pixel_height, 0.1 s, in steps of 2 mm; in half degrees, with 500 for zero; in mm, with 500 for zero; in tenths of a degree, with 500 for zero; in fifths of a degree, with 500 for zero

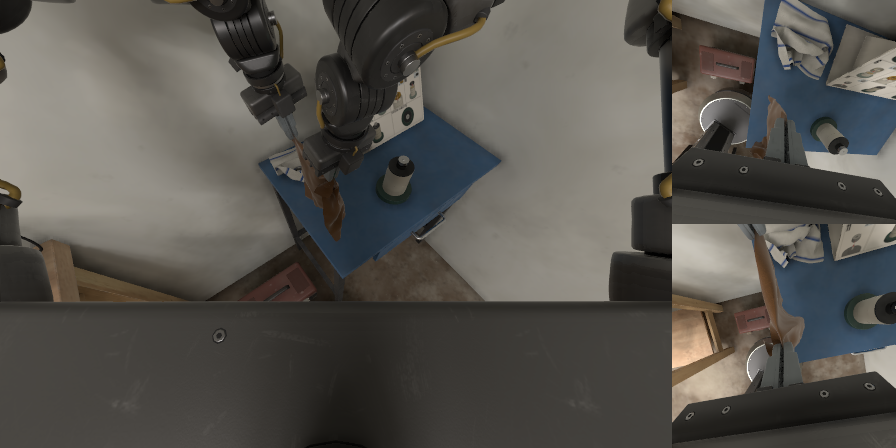R -10 357 308, -16 97 21, 81 0 59, 3. L -104 360 433, 14 98 11, 80 -18 58, 3. Base. Head 0 62. Camera 1441, 0 88 47, 100 0 0

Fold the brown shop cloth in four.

R330172542500500500501 L290131540500500500501 B500500500
